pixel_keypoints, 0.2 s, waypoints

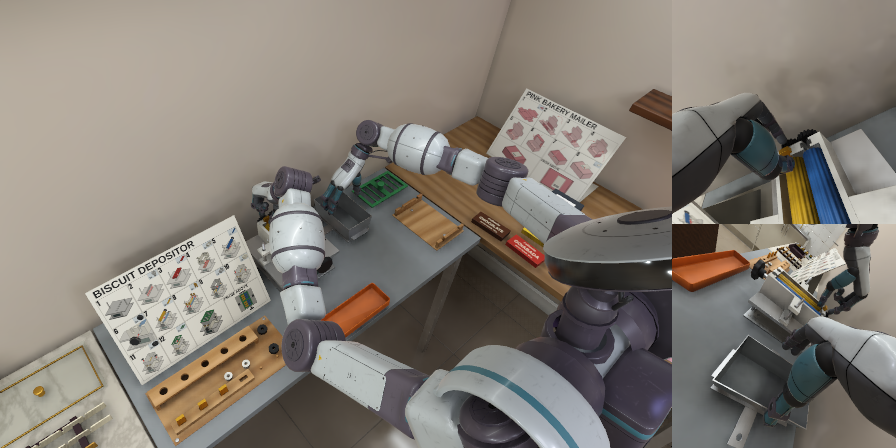R 26 -85 1582, -8 64 76, -75 46 -47, 114, tips 21 -9 153, 34 125 155, 9 125 155. L -221 -26 1448, -15 71 68, 74 54 -40, 13, tips 21 -35 153, 23 -82 154, 9 -54 88. Base. Camera 2052, 4 -68 -73

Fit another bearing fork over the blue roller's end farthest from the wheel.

R510425500519451498493474502t500501501i500500500m500500500 L432436483433483486428477483t500499500i500501500m500500504 B500500500
